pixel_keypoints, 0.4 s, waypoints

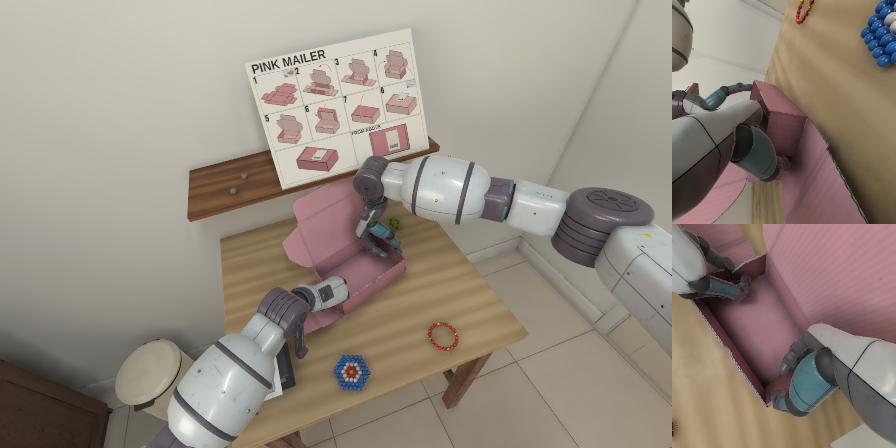R 159 79 886, 65 70 29, -57 20 79, 40, tips 23 31 152, 29 80 152, 8 102 154. L -28 196 865, -15 16 98, -91 37 -20, 0, tips 17 -49 152, 25 -66 155, 6 -65 154. Base. Camera 1551, -11 -69 -71

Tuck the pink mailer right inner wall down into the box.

R527498513559538517547542509t499493502i500502502m498489500 L495610525486610521492606521t508476490i503520492m500508496 B500500500
